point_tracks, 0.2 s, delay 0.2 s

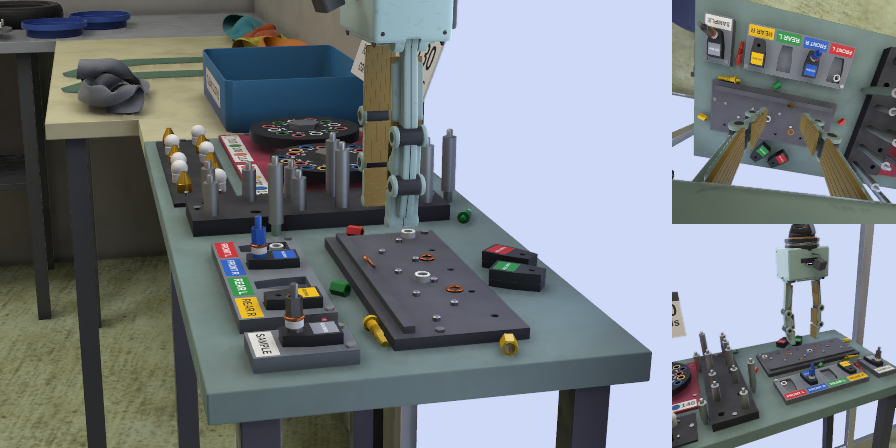R 55 -32 1160, -1 96 29, -27 -29 92, 67. Camera 1208, 0 -96 -29
0: (391.5, 76.8, 1.125)
1: (402.1, 203.3, 1.121)
2: (375.6, 181.4, 1.200)

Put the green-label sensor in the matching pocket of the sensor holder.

0: (473.7, 99.9, 1.125)
1: (505.0, 222.4, 1.133)
2: (436.7, 206.4, 1.189)
